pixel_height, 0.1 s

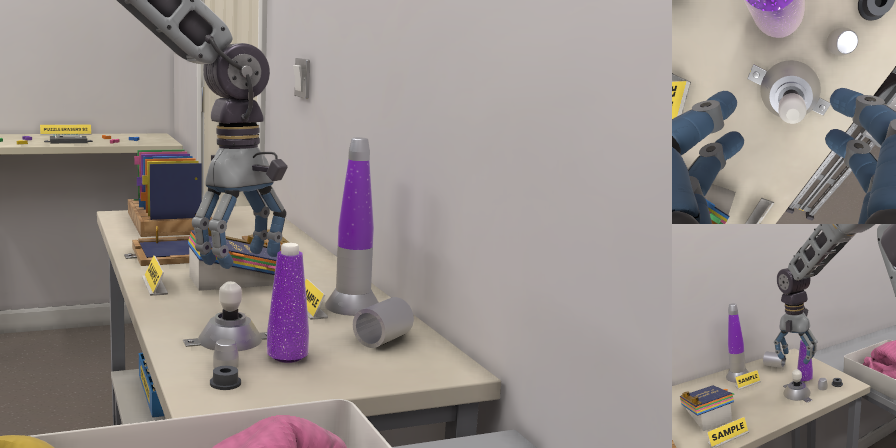R -123 303 1142, 5 100 -3, -67 0 -74, 70, tips 18 -43 146, 18 43 146, -18 43 147, -18 -43 147. Camera 439, 1 22 98, 100 -4 0

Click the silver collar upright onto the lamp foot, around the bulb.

R265221180495465493501t500500500i500500500r500500500
